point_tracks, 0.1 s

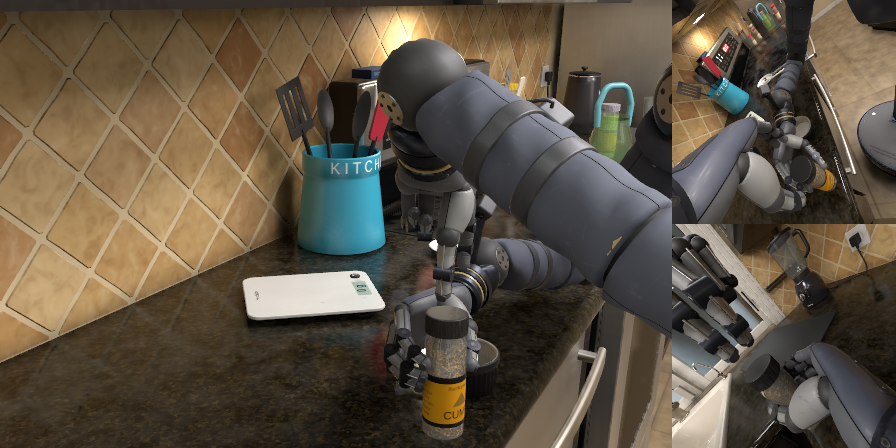R 113 145 754, 14 51 -85, -99 4 -14, 35, tips 14 20 124, 21 69 125, 4 71 125, -12 71 122, -28 87 110. L 114 47 724, 0 95 30, -28 29 -91, 72, tips 15 -3 124, 24 -90 126, 6 -91 125, -10 -40 66, -21 -39 59. Camera 1395, 0 -96 -30
0: (415.5, 293.2, 0.855)
1: (468.0, 359.4, 0.757)
2: (416.7, 363.1, 0.750)
3: (0.014, 0.020, 0.124)
4: (0.021, 0.069, 0.125)
5: (0.004, 0.071, 0.125)
6: (-0.012, 0.071, 0.122)
7: (-0.028, 0.087, 0.110)
10: (454.1, 152.0, 0.688)
11: (441.9, 286.4, 0.681)
12: (454.8, 254.3, 0.766)
13: (0.015, -0.003, 0.124)
14: (0.024, -0.090, 0.126)
15: (0.006, -0.091, 0.125)
16: (-0.010, -0.040, 0.066)
17: (-0.021, -0.039, 0.059)

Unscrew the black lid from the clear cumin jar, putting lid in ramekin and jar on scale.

0: (415.3, 292.9, 0.855)
1: (461.0, 359.7, 0.756)
2: (423.4, 362.4, 0.751)
3: (0.017, 0.063, 0.106)
4: (0.020, 0.045, 0.117)
5: (0.005, 0.056, 0.120)
6: (-0.012, 0.064, 0.120)
7: (-0.028, 0.088, 0.110)
10: (452.8, 172.6, 0.694)
11: (441.6, 304.0, 0.692)
12: (453.1, 273.5, 0.767)
13: (0.015, -0.008, 0.124)
14: (0.024, -0.087, 0.126)
15: (0.007, -0.086, 0.125)
17: (-0.021, -0.039, 0.060)
